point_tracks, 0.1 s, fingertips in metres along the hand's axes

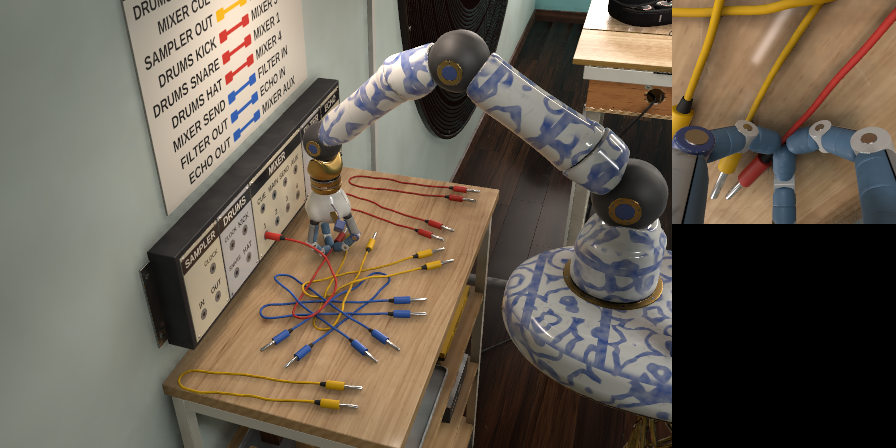R -10 52 1525, 6 83 56, -96 -9 25, 4, tips 0 -11 133, 9 6 134, -6 4 134. Base. Camera 896, -5 -83 -56
0: (326.3, 199.1, 1.458)
1: (335.9, 249.0, 1.522)
2: (324.8, 247.8, 1.528)
3 thumb: (0.000, -0.011, 0.133)
4 index: (0.009, 0.006, 0.134)
5 middle: (-0.006, 0.004, 0.134)
base: (0.000, 0.000, 0.000)

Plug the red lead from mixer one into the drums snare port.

0: (326.9, 194.1, 1.453)
1: (335.2, 244.3, 1.518)
2: (325.7, 243.3, 1.523)
3 thumb: (0.000, -0.010, 0.132)
4 index: (0.008, 0.005, 0.132)
5 middle: (-0.001, 0.000, 0.133)
